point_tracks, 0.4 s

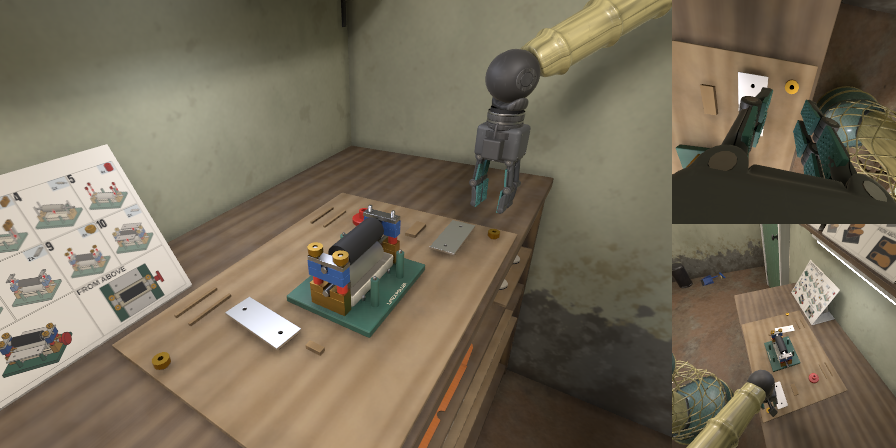R 314 -53 792, 4 88 47, 74 29 -61, 40. Base. Camera 464, -5 -87 -48
0: (501.0, 138.0, 0.735)
1: (477.0, 192.9, 0.811)
2: (506.4, 200.5, 0.774)
base: (0.000, 0.000, 0.000)

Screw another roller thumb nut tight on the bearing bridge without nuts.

0: (504.3, 158.9, 0.766)
1: (480.5, 210.5, 0.839)
2: (510.4, 217.0, 0.808)
